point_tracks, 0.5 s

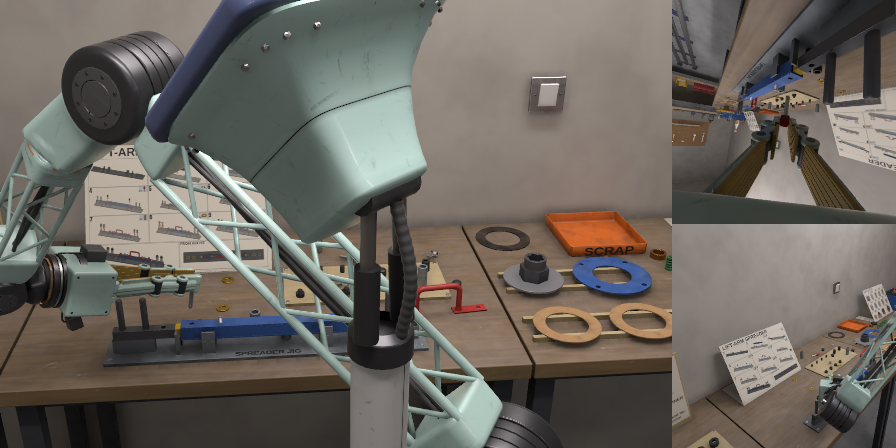R -280 104 1473, 76 4 65, -60 -35 72, 16. Base. Camera 869, 0 -91 -42
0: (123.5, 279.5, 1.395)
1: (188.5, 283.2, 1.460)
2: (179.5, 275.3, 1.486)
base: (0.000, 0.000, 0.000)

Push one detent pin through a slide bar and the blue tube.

0: (125.8, 307.8, 1.384)
1: (183.2, 293.8, 1.469)
2: (176.1, 290.3, 1.481)
